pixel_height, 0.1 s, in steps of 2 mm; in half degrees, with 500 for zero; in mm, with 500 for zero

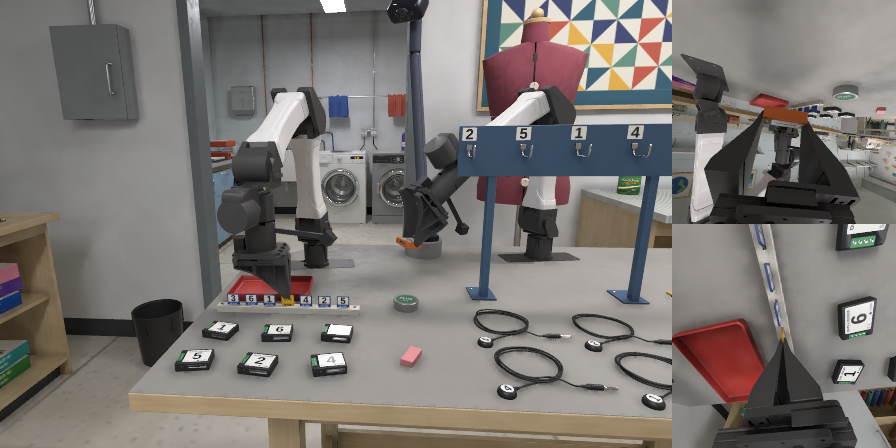R -99 311 750, 1 100 1, -8 1 -100, 1. L 173 253 914, -73 64 -24, 31 0 -95, 49. Camera 1152, 0 23 97, 100 1 0

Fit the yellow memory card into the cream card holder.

R286292421500500500521 L412239449500500500490
